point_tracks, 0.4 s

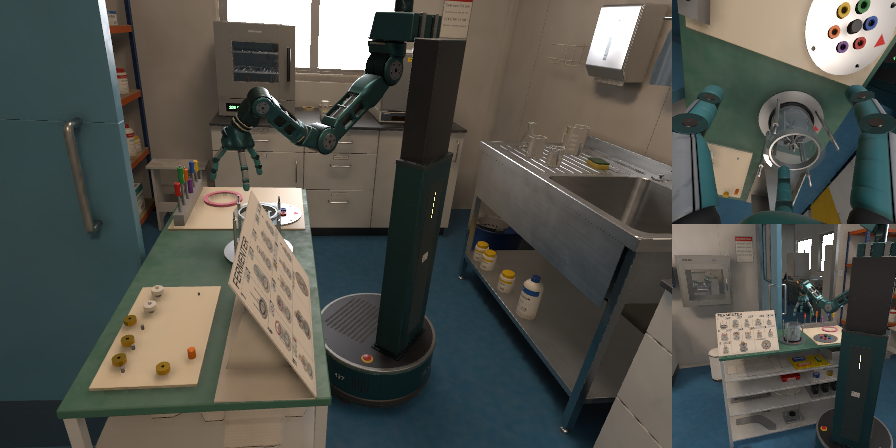R -296 -144 1306, -5 90 43, 99 8 -7, 148, tips 0 -83 153, 73 42 153, -72 42 153. Base. Camera 655, 5 -90 -43
0: (236.7, 137.6, 1.255)
1: (212.1, 174.2, 1.312)
2: (265.5, 178.3, 1.301)
3: (0.000, -0.083, 0.153)
4: (0.073, 0.042, 0.153)
5: (-0.072, 0.042, 0.153)
base: (0.000, 0.000, 0.000)

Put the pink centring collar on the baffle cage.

0: (230.2, 134.7, 1.306)
1: (207.9, 169.0, 1.371)
2: (257.2, 174.8, 1.344)
3: (0.000, -0.084, 0.152)
5: (-0.073, 0.042, 0.153)
